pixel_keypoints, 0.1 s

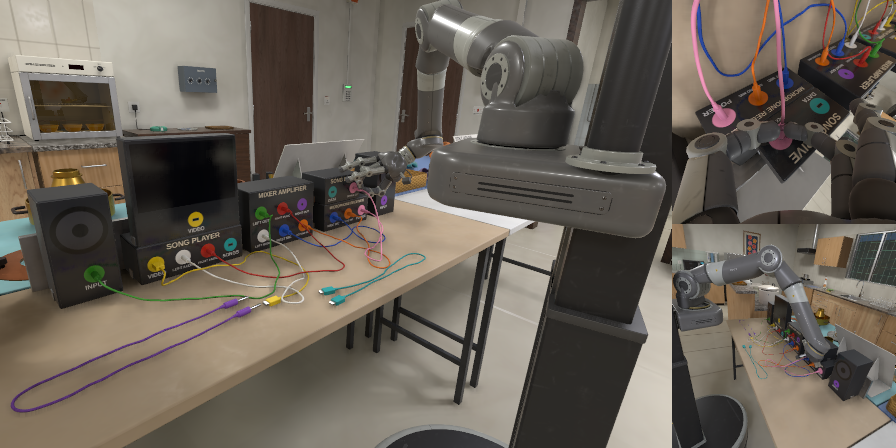R 84 -119 1286, -80 58 15, -50 -50 -71, 4, tips 0 -17 158, 30 95 177, 0 10 162, -30 94 177. Base. Camera 437, 4 -95 -32

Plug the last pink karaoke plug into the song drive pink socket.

R551414503523447499522444505t500522484i500499500m500467472r500499500 B500500500
